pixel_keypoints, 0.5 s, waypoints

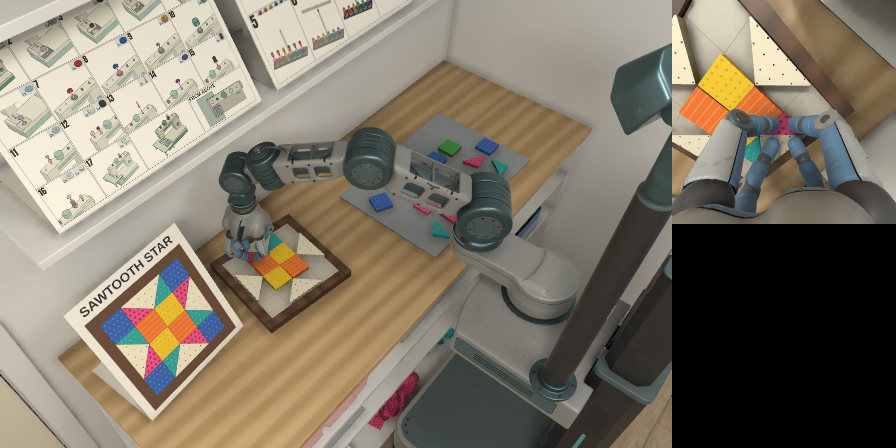R -207 63 1502, 0 65 76, -66 -57 49, 24, tips 0 -21 157, 21 0 157, 0 21 158, -22 0 157. Base. Camera 1229, -1 -65 -76

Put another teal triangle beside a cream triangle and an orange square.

R414480496426538495414519497t500496500i504500500m500504500r496500500 B500500500
